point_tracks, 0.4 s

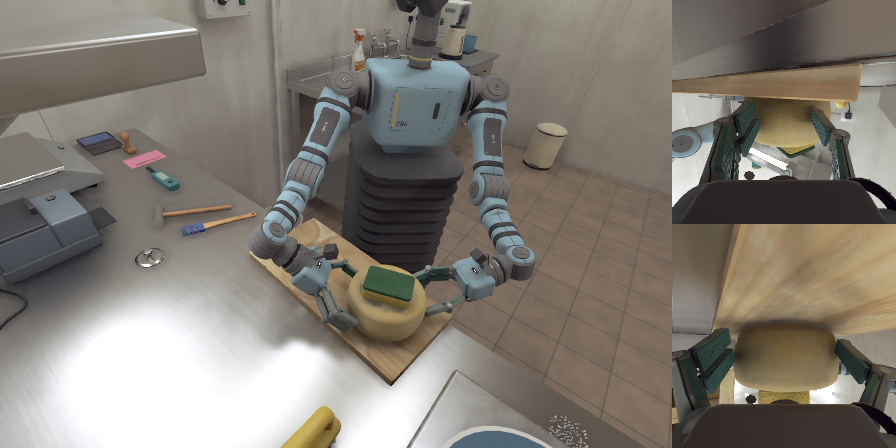R 43 164 747, 77 58 28, 19 -61 77, 120. L 190 156 764, -95 30 -7, 25 62 -74, 71. Camera 639, 5 -78 -62
0: (311.1, 269.3, 0.714)
1: (350.0, 327.3, 0.693)
2: (359.4, 275.9, 0.801)
10: (472.4, 277.3, 0.772)
11: (431.3, 311.0, 0.730)
12: (413.1, 278.9, 0.798)

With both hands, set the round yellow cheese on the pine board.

0: (308.6, 253.3, 0.722)
1: (346.1, 311.0, 0.697)
2: (357.5, 263.0, 0.806)
10: (463.7, 268.8, 0.763)
11: (418.9, 299.8, 0.725)
12: (404.1, 269.1, 0.792)
